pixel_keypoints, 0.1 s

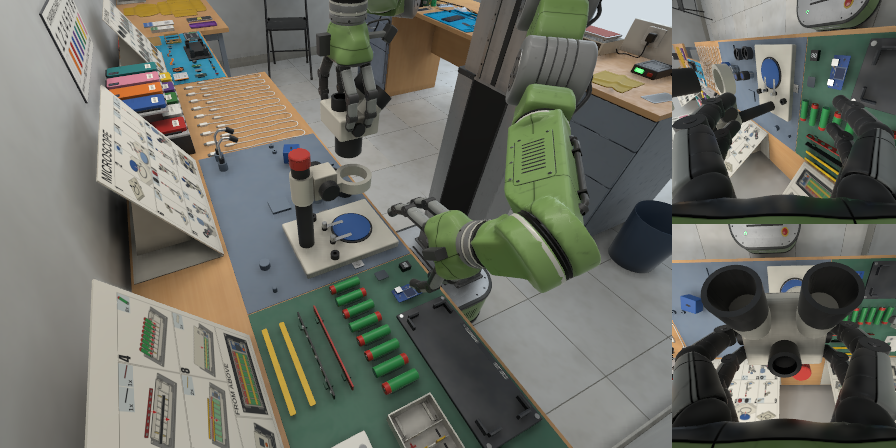R 18 -216 658, -1 71 70, 43 64 -64, 89, tips 18 -53 146, 18 52 147, -18 52 147, -18 -51 147. L 131 34 586, -30 6 95, 30 95 4, 108, tips 19 62 147, 18 -62 147, -18 -62 147, -18 62 147. Base. Camera 614, 0 -72 -70

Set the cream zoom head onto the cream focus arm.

R517239475504326472527359484t500532496i500454492m500452490r500546490 L622529500587581500567477500t499500500i500500500m500500500r500500500 B500500500
